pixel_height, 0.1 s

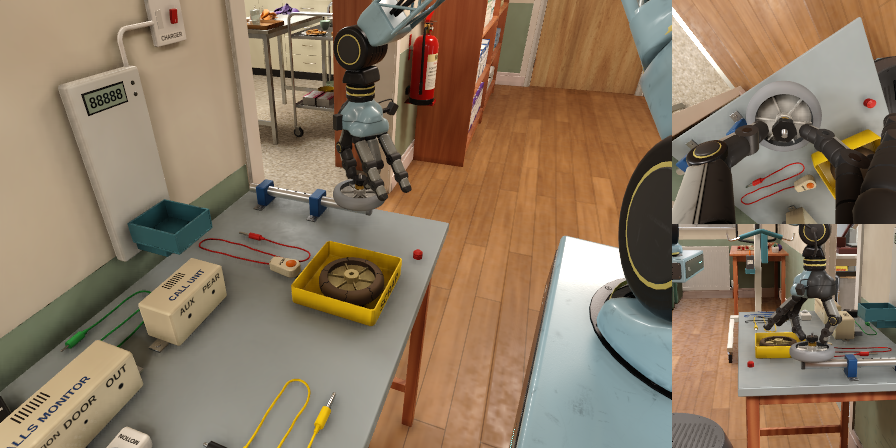R 47 440 911, 0 100 -1, 54 -1 -84, 41, tips 0 -33 176, 30 125 157, 0 31 178, -30 123 158. Camera 563, -1 53 85, 100 2 0

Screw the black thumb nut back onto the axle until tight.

R359174122500503500494t500504500i500500500m500496500r500503497
